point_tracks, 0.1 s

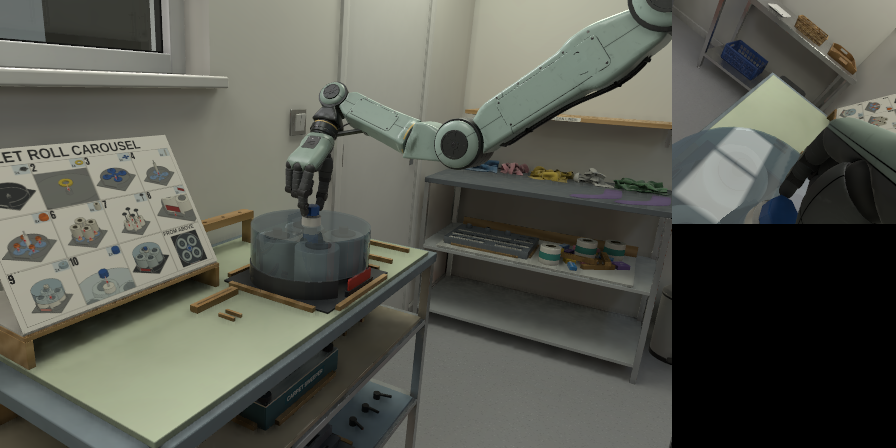R -54 -41 1173, -5 96 27, -51 21 -84, 23, tips 20 27 148, 20 87 150, 8 52 90, -13 49 80. Base. Camera 1342, 5 -96 -27
0: (312.9, 152.2, 1.140)
1: (316.2, 203.1, 1.191)
2: (305.8, 206.6, 1.154)
3: (0.020, 0.027, 0.148)
4: (0.020, 0.087, 0.150)
5: (0.008, 0.052, 0.090)
6: (-0.013, 0.049, 0.080)
base: (0.000, 0.000, 0.000)

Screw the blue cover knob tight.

0: (312.8, 151.8, 1.139)
1: (314.9, 202.5, 1.191)
2: (307.1, 206.5, 1.152)
4: (0.020, 0.086, 0.150)
5: (0.008, 0.052, 0.089)
6: (-0.013, 0.049, 0.079)
